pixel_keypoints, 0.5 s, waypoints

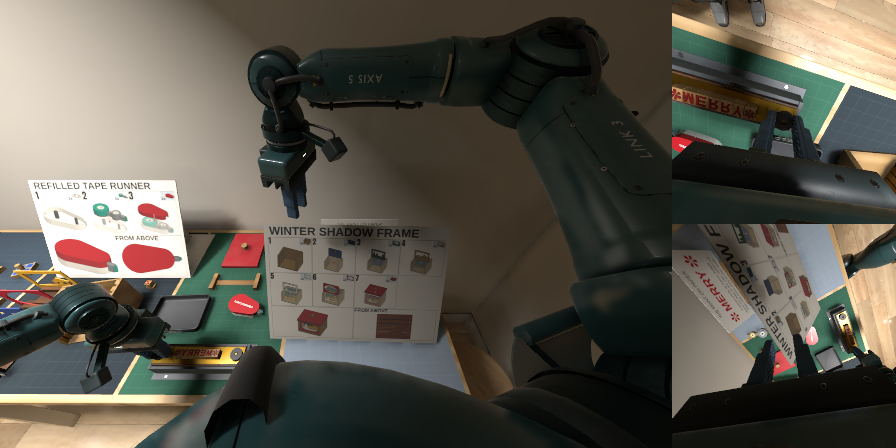R -74 -34 428, 0 73 68, -30 65 -70, 26. L -395 283 495, 0 73 68, -100 4 -4, 23. Base. Head -17 43. Camera 608, 0 -73 -68

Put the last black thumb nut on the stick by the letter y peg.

R452381500465461500455483501 L287656502316686510328692493 B500500500
